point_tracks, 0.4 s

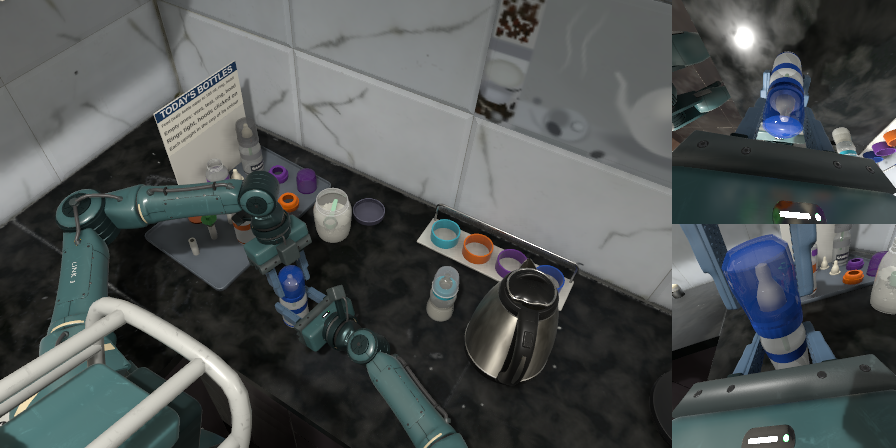R -87 151 1088, -70 -33 64, 69 -57 45, 52. L -85 110 1033, 21 77 60, 76 -51 39, 50. Base. Camera 998, -2 -64 -77
0: (332.9, 325.0, 1.012)
1: (278.3, 309.5, 1.072)
2: (304.3, 286.8, 1.104)
10: (273.2, 232.8, 0.960)
11: (305.0, 270.5, 1.047)
12: (275.8, 290.8, 1.019)
base: (0.000, 0.000, 0.000)

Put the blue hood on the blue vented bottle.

0: (332.5, 324.7, 1.012)
1: (279.2, 308.3, 1.073)
2: (302.8, 287.7, 1.103)
10: (273.2, 233.8, 0.964)
11: (303.6, 271.6, 1.050)
12: (275.5, 291.1, 1.024)
